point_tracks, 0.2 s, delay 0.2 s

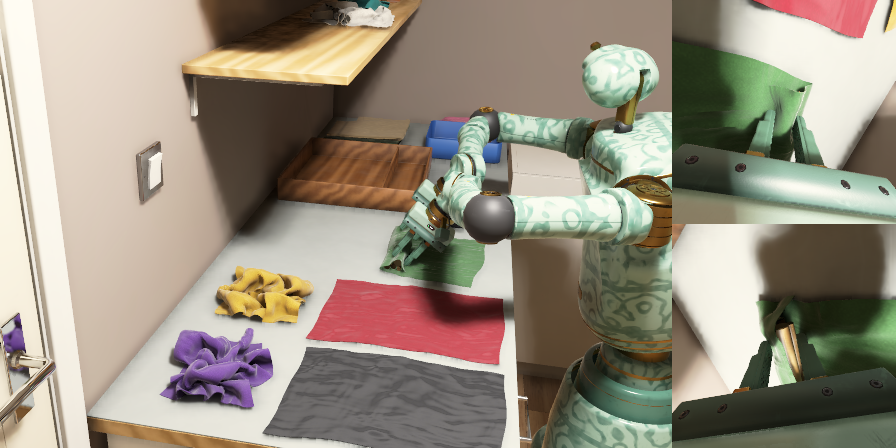R 186 14 1792, -59 68 44, 77 63 6, 32. L 153 72 1662, -58 69 44, -78 -62 -5, 24. Base. Camera 740, 3 -92 -39
0: (441.9, 194.9, 1.739)
1: (402.1, 221.9, 1.790)
2: (418.1, 235.2, 1.793)
10: (435.1, 218.2, 1.609)
11: (394.3, 248.5, 1.661)
12: (409.2, 260.3, 1.663)
base: (0.000, 0.000, 0.000)

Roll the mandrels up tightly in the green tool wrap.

0: (441.9, 195.0, 1.739)
1: (402.0, 222.0, 1.790)
2: (418.1, 235.3, 1.793)
10: (435.7, 219.2, 1.609)
11: (395.9, 250.1, 1.661)
12: (409.0, 260.5, 1.663)
